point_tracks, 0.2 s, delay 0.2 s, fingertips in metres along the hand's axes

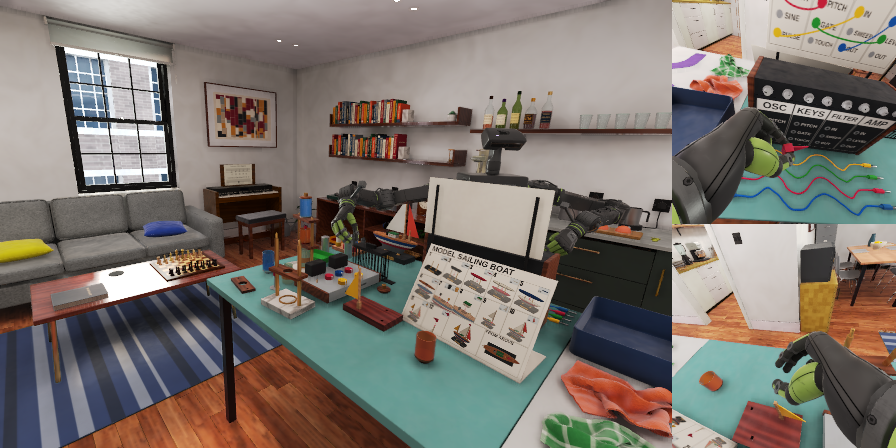R 59 51 1169, 41 85 -32, -76 13 -63, 17, tips 15 31 124, 24 63 125, 6 63 125, -10 40 66, -21 39 60. L 812 107 1309, -66 56 49, 46 -21 86, 2, tips 16 -35 124, 16 -60 125, 7 -45 62, -10 -42 56, -22 -42 51. Base. Camera 1404, 3 -97 -24
0: (337.7, 209.1, 1.208)
1: (355.4, 236.5, 1.181)
2: (347.8, 238.2, 1.157)
3 thumb: (0.015, 0.031, 0.124)
4 index: (0.024, 0.063, 0.125)
5 middle: (0.006, 0.063, 0.125)
6 ring: (-0.010, 0.040, 0.066)
7 little: (-0.021, 0.039, 0.060)
10: (568.8, 233.4, 1.250)
11: (538.2, 249.1, 1.319)
12: (538.6, 250.7, 1.300)
13 thumb: (0.016, -0.035, 0.124)
14 index: (0.016, -0.060, 0.125)
15 middle: (0.007, -0.045, 0.062)
16 ring: (-0.010, -0.042, 0.056)
17 little: (-0.022, -0.042, 0.051)
base: (0.000, 0.000, 0.000)

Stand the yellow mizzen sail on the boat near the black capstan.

0: (335.0, 230.4, 1.256)
1: (352.2, 257.2, 1.234)
2: (345.1, 259.3, 1.209)
3 thumb: (0.015, 0.030, 0.124)
5 middle: (0.006, 0.063, 0.126)
7 little: (-0.021, 0.038, 0.059)
10: (568.8, 233.3, 1.250)
11: (538.1, 249.1, 1.318)
12: (538.5, 250.5, 1.301)
13 thumb: (0.016, -0.047, 0.120)
14 index: (0.018, -0.049, 0.121)
16 ring: (-0.010, -0.042, 0.057)
17 little: (-0.021, -0.041, 0.051)
